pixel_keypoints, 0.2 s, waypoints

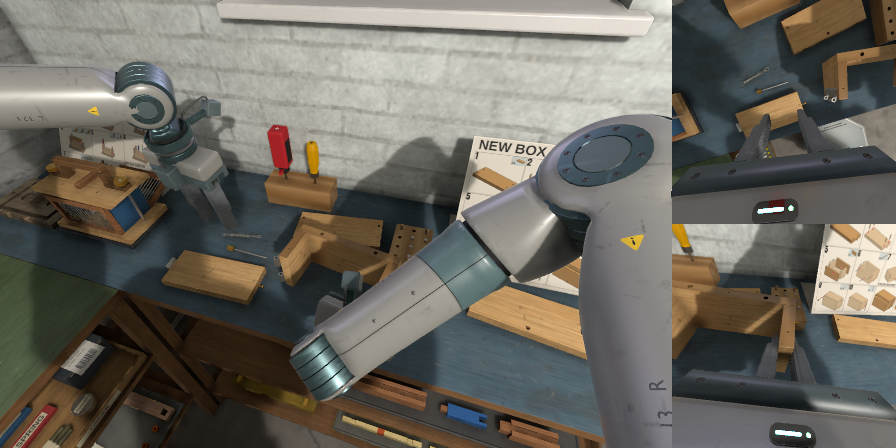R 92 138 641, 40 -11 91, 89 30 -36, 19. L -232 -12 653, 10 62 78, 88 30 -36, 50. Base. Camera 636, -4 -71 -70

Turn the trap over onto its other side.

R524658531541610515551616526 L355421499 B500500500
